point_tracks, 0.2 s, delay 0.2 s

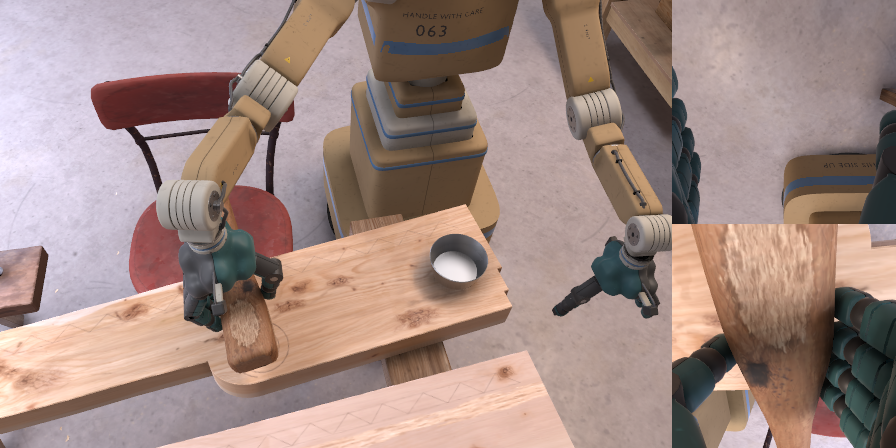R -170 124 1074, 13 57 81, -98 21 1, 68, tips 0 -50 180, 43 44 184, 14 45 184, -14 45 184, -43 44 184. L 602 174 1384, -1 59 81, -98 15 -12, 156, tips 0 97 180, 43 -93 183, 14 -93 183, -14 -93 183, -43 -93 183. Camera 1699, 1 -59 -81
0: (218.7, 258.1, 0.977)
1: (262.7, 288.5, 1.074)
2: (213.5, 298.9, 1.075)
3: (0.000, -0.050, 0.180)
4: (0.043, 0.044, 0.184)
5: (0.014, 0.045, 0.184)
6: (-0.014, 0.045, 0.184)
7: (-0.043, 0.044, 0.184)
10: (621.5, 272.2, 1.287)
11: (564.6, 306.5, 1.374)
12: (637.1, 293.5, 1.394)
13: (0.000, 0.097, 0.180)
14: (0.043, -0.093, 0.183)
15: (0.014, -0.093, 0.183)
16: (-0.014, -0.093, 0.183)
17: (-0.043, -0.093, 0.183)

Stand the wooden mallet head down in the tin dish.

0: (236.5, 258.6, 0.972)
1: (280.9, 294.8, 1.057)
2: (241.5, 295.2, 1.075)
3: (0.000, -0.029, 0.177)
4: (0.043, 0.035, 0.183)
5: (0.014, 0.034, 0.183)
6: (-0.014, 0.034, 0.183)
7: (-0.043, 0.035, 0.183)
10: (621.5, 272.3, 1.287)
11: (564.6, 306.4, 1.374)
12: (637.1, 293.5, 1.395)
